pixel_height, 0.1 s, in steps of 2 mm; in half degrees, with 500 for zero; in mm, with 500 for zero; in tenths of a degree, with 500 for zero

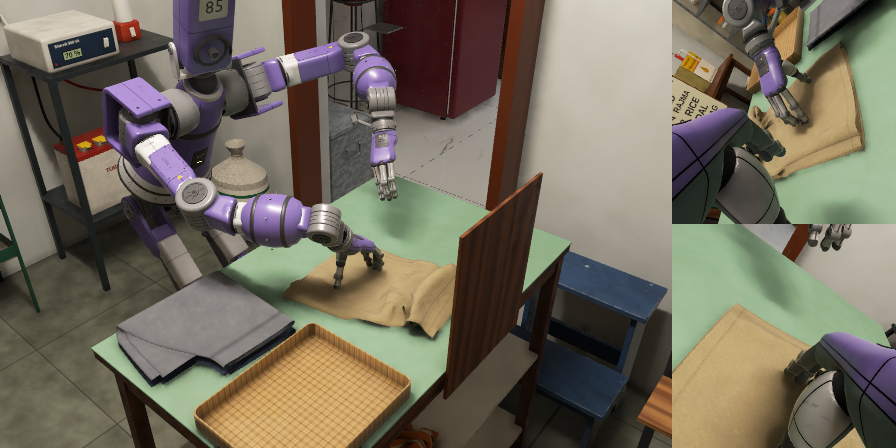R 27 938 1240, 0 100 0, 73 0 69, 96, tips 15 -10 124, 21 104 125, 4 104 126, -13 105 122. L 118 828 1467, 25 96 -9, 20 4 98, 96, tips 15 11 123, 21 -100 126, 3 -104 125, -13 -105 122. Base. Camera 1766, -1 54 84, 100 2 0

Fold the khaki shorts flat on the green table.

R354275411t500500500i500499501m500500500r500500500 Lt500500500i500496499m500500500r500500500
